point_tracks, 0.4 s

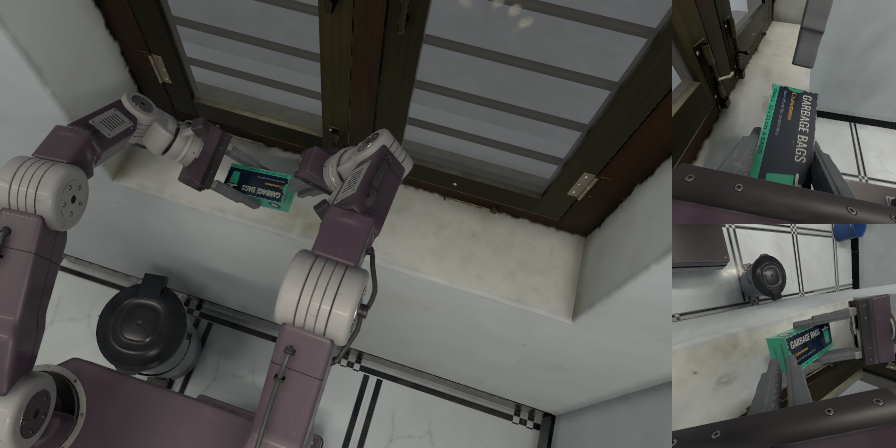R -66 -65 1036, -50 10 86, -81 -41 -43, 9. L -149 -69 1109, 75 42 51, -31 90 -29, 56. Camera 1073, 0 -41 -91
0: (331.7, 175.7, 0.933)
1: (305.1, 190.6, 1.042)
2: (291.5, 183.5, 1.029)
10: (203.9, 156.8, 1.048)
11: (250.7, 204.7, 1.098)
12: (264.7, 169.5, 1.121)

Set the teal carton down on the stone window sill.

0: (333.6, 180.4, 0.924)
1: (306.7, 195.1, 1.033)
2: (292.8, 187.8, 1.020)
10: (198.5, 156.1, 1.052)
11: (246.6, 201.1, 1.106)
12: (257.8, 168.9, 1.128)
